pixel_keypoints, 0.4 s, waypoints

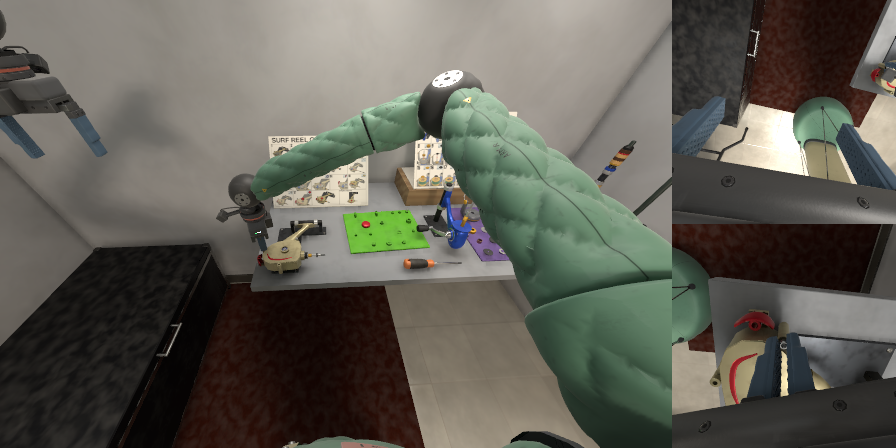R -235 69 741, 0 75 66, -38 -61 69, 8. L -532 -146 454, 0 75 66, 100 -4 6, 110. Base. Head -4 41. Camera 1424, 0 -75 -66

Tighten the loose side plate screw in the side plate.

R418488498432534503421527495 L175283500 B500500500
